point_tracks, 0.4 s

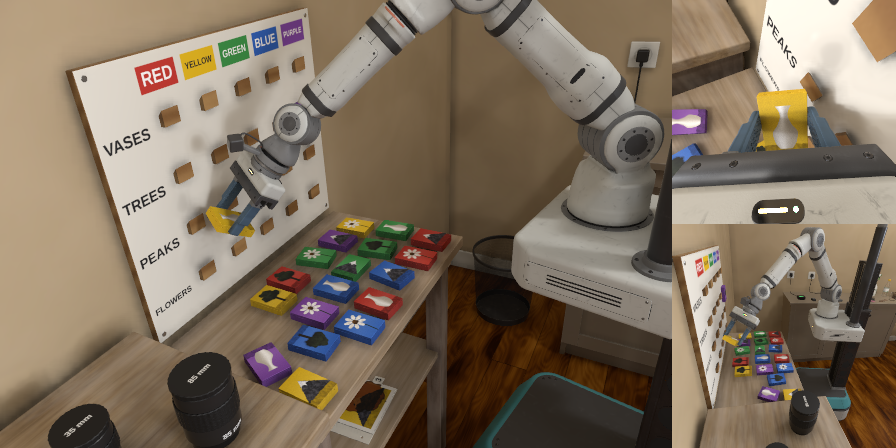R -204 -11 1010, -61 74 29, -51 -64 57, 55. Camera 1436, -9 -88 -47
0: (263.8, 168.5, 0.975)
1: (236.2, 229.9, 0.988)
2: (220.4, 204.7, 1.031)

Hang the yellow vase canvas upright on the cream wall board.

0: (273.6, 150.8, 0.961)
1: (229.8, 202.4, 0.977)
2: (225.3, 175.4, 1.025)
